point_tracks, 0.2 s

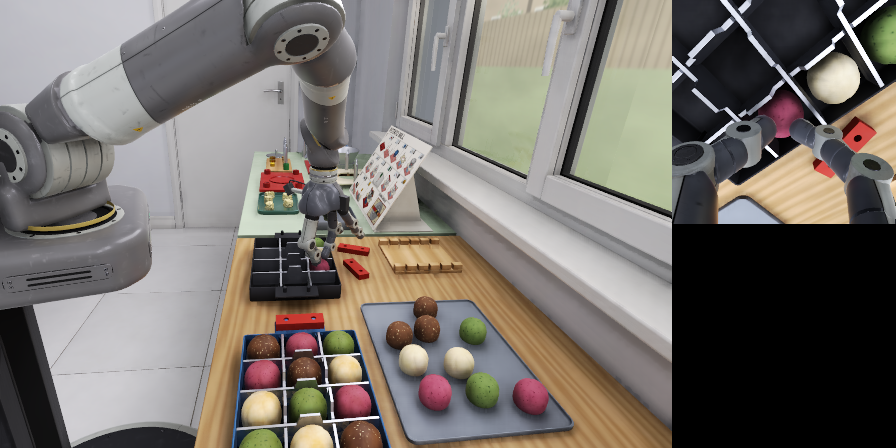R -34 67 910, -4 92 39, 56 -30 77, 11, tips 0 -19 176, 30 123 159, 0 15 178, -30 125 157. Base. Camera 462, 5 -93 -37
0: (321.6, 203.2, 0.864)
1: (316.1, 254.6, 0.899)
2: (323.9, 249.8, 0.922)
3: (0.000, -0.019, 0.176)
4: (0.030, 0.123, 0.159)
5: (0.000, 0.015, 0.178)
6: (-0.030, 0.125, 0.157)
base: (0.000, 0.000, 0.000)

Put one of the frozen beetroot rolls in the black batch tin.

0: (322.4, 203.4, 0.863)
1: (317.5, 254.5, 0.899)
2: (324.2, 250.4, 0.920)
3: (0.000, -0.015, 0.176)
4: (0.030, 0.124, 0.157)
5: (0.000, 0.013, 0.178)
6: (-0.030, 0.124, 0.158)
